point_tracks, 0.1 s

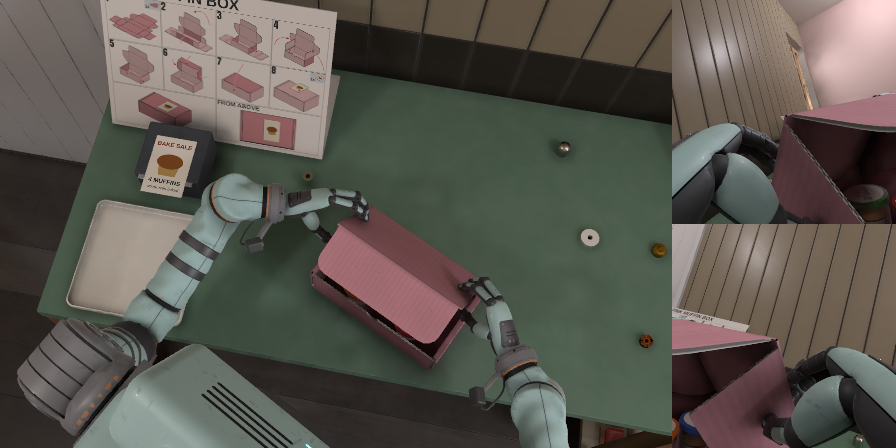R 204 124 1238, -55 -29 78, 15 -96 -25, 19, tips 13 29 102, 17 61 105, 4 61 103. L 22 5 1286, 71 54 46, -70 60 39, 58, tips 13 -2 104, 18 -72 105, 3 -74 105. Base. Camera 1347, 0 -37 -93
0: (517.3, 330.0, 1.145)
1: (459.8, 311.6, 1.243)
2: (464.4, 288.9, 1.234)
3: (0.013, 0.029, 0.102)
4: (0.017, 0.061, 0.105)
5: (0.004, 0.061, 0.103)
10: (295.3, 185.9, 1.231)
11: (331.7, 239.9, 1.301)
12: (364.9, 212.0, 1.271)
13: (0.013, -0.002, 0.104)
14: (0.018, -0.072, 0.105)
15: (0.003, -0.074, 0.105)
base: (0.000, 0.000, 0.000)

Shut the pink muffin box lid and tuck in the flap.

0: (510.6, 339.8, 1.156)
1: (458.6, 310.0, 1.253)
2: (460.7, 299.0, 1.246)
3: (0.014, 0.037, 0.099)
4: (0.017, 0.043, 0.101)
5: (0.004, 0.050, 0.102)
10: (290.8, 194.8, 1.241)
11: (331.8, 242.4, 1.315)
12: (361.7, 216.9, 1.277)
13: (0.013, -0.006, 0.104)
14: (0.018, -0.073, 0.105)
